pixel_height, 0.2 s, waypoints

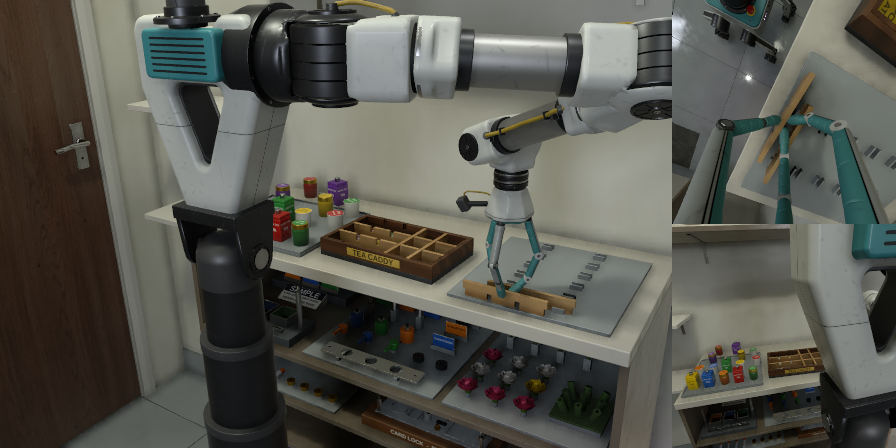R 293 565 1097, 0 100 0, 62 0 78, 12, tips 0 -12 200, 10 7 200, -11 7 199. Base. Camera 604, -2 36 93, 100 4 0

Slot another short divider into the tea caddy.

R504288040500500500518t500529486i465479480m534479481 B500500500
